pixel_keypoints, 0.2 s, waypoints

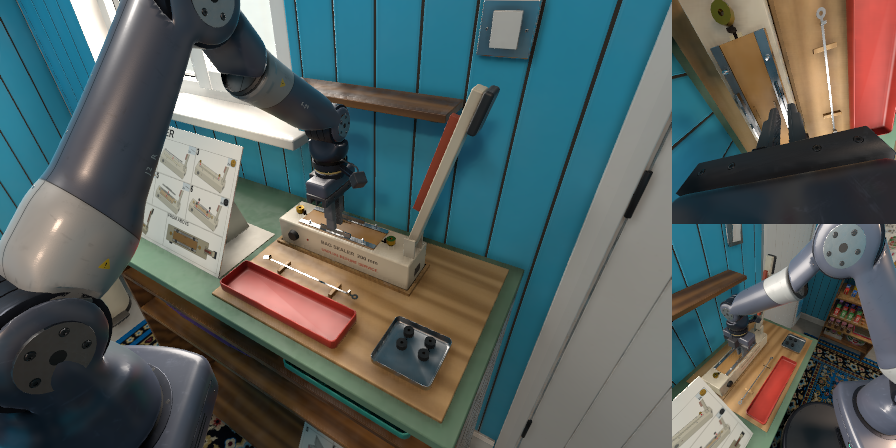R -3 -6 832, 6 81 59, -56 52 -65, 13. Base. Camera 600, -6 -81 -59

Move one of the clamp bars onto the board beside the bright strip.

R494427507502493506493504506 B500500500
